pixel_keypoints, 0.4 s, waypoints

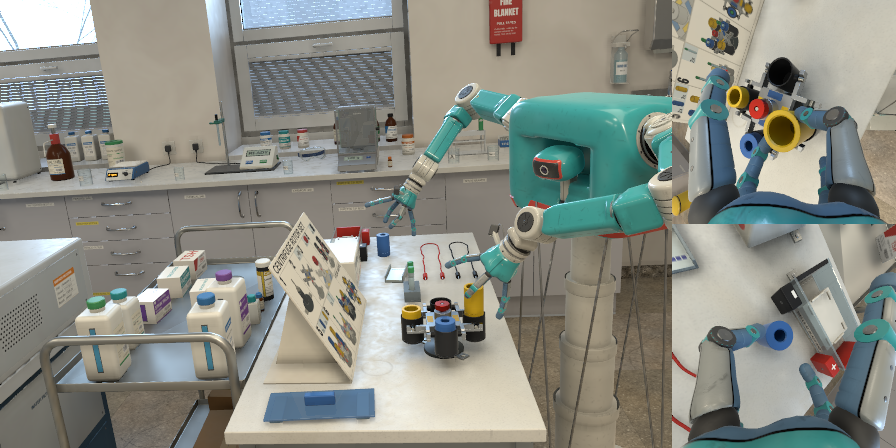R 174 -4 2031, -54 83 14, -16 -27 95, 57, tips 0 -35 123, 96 0 109, 0 35 123, -96 0 108. L 303 144 1354, -46 66 59, 58 -27 77, 35, tips 0 24 123, 76 0 122, 0 -24 123, -76 0 122. Base. Camera 679, -8 -96 -28

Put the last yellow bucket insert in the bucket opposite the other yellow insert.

R570460501551509504547501499t500501500i500500500m500500500r500500500 L670557505640603500633614509t500484492i500500500m500522489r500500500 B500500500
